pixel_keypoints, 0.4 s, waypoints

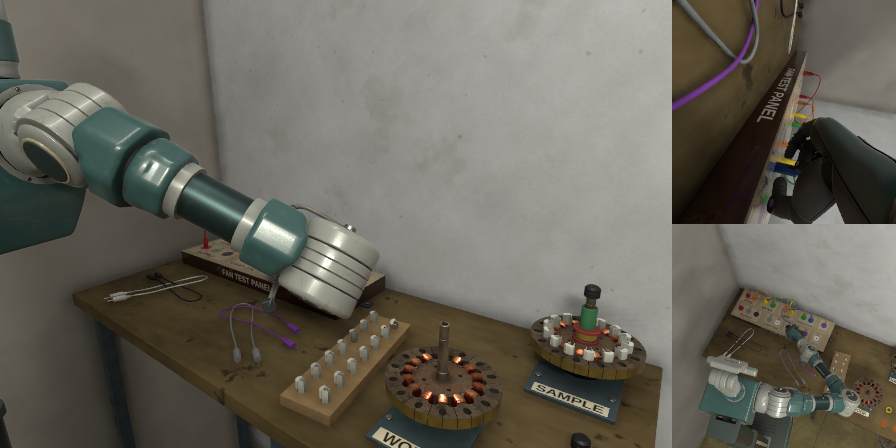R -103 113 1026, 44 29 85, -84 -20 50, 14, tips 17 27 107, 18 67 107, 6 43 73, -10 41 63, -21 39 59. Base. Camera 439, -3 -96 -28

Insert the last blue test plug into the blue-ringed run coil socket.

R428551496461569498452565495t500501499i499499500m500500502r500500502l500500500 B500500500
